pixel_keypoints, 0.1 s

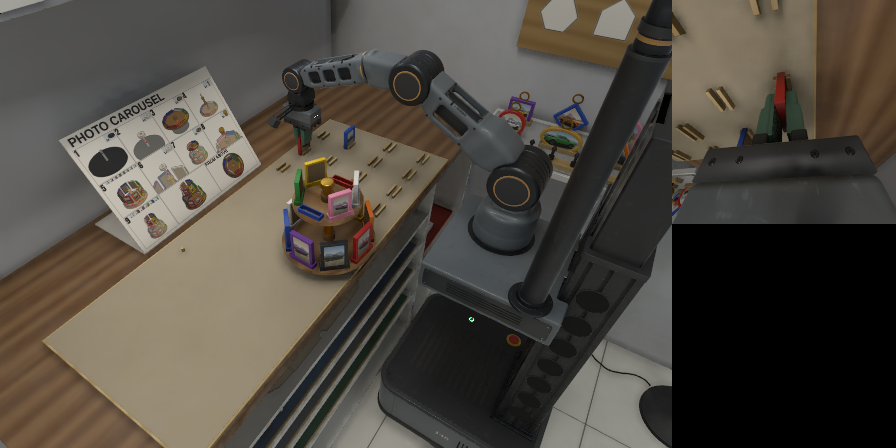R -94 -251 1295, 0 72 69, -83 -39 41, 9. Base. Camera 770, -1 -72 -69

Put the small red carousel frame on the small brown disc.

R465311496470368498464366495 B500500500
